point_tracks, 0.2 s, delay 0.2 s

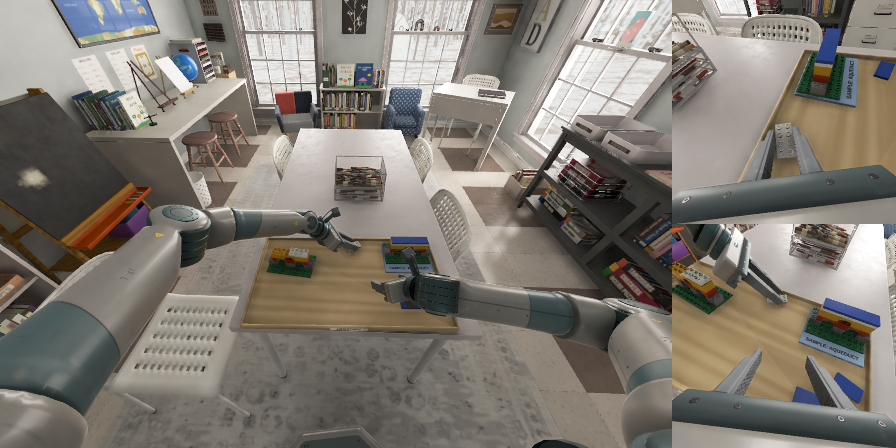R 159 175 731, -17 14 98, 97 -17 19, 80. L 62 76 915, 62 32 71, 44 62 -66, 31. Base. Camera 712, 0 -73 -68
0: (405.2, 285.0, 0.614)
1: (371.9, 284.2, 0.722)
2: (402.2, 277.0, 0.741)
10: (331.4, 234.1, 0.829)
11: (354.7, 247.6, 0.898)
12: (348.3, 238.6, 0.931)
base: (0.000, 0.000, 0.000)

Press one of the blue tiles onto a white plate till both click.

0: (428.5, 279.2, 0.623)
1: (388.7, 285.6, 0.715)
2: (413.3, 271.2, 0.753)
10: (311.3, 224.4, 0.790)
11: (336.2, 238.8, 0.861)
12: (334.4, 234.9, 0.875)
